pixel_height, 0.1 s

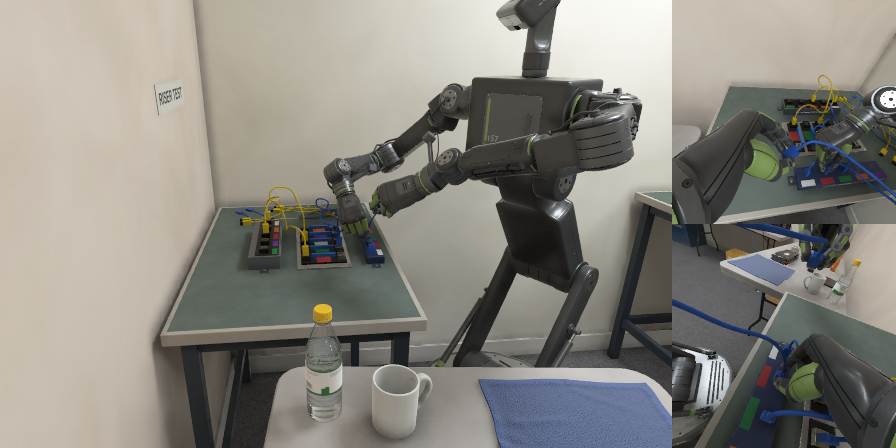R 88 507 1229, 35 94 0, 5 -2 -100, 0, tips 16 38 124, 16 54 125, 7 45 62, -11 43 56, -22 42 51. L 119 366 1093, -19 73 66, 96 1 26, 12, tips 14 -31 125, 24 -59 125, 6 -58 125, -10 -43 56, -22 -42 50. Base. Camera 553, 0 35 94, 100 1 0

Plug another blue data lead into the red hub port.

R367237048501500500501t505536481i508464478m500500500r500500500l500500500 L382206187500500500488t501487496i499506498m500507497r500500500l501500501 B500500500
